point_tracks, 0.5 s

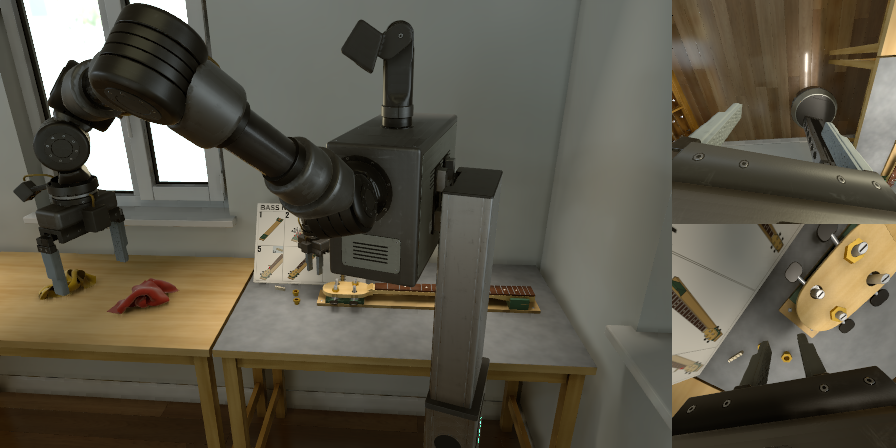R -74 157 1697, 2 93 37, 74 24 -63, 37. L -395 74 793, 2 93 38, 39 -36 85, 110. Base. Camera 1692, -2 -93 -38
0: (312.3, 236.4, 1.652)
1: (308.0, 265.6, 1.715)
2: (319.6, 270.4, 1.679)
10: (75.8, 199.1, 0.747)
11: (122.6, 252.4, 0.848)
12: (57.4, 287.5, 0.737)
base: (0.000, 0.000, 0.000)

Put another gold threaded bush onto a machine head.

0: (294.1, 239.6, 1.661)
1: (287.9, 270.7, 1.709)
2: (303.9, 271.0, 1.704)
10: (75.9, 199.0, 0.747)
11: (122.7, 252.3, 0.848)
12: (57.5, 287.4, 0.737)
